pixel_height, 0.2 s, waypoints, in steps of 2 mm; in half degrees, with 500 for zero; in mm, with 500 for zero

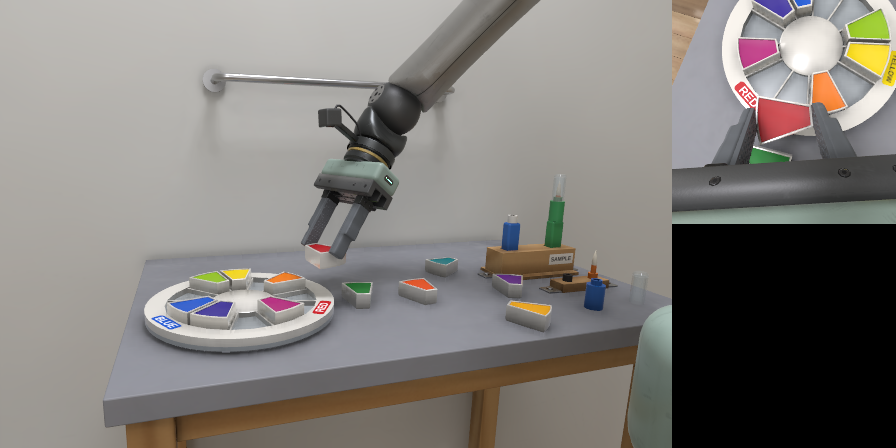R -13 144 607, -43 82 -38, -66 0 75, 50. Camera 1009, 0 19 98, 100 -2 0

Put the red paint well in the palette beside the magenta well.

R310252429500466500490
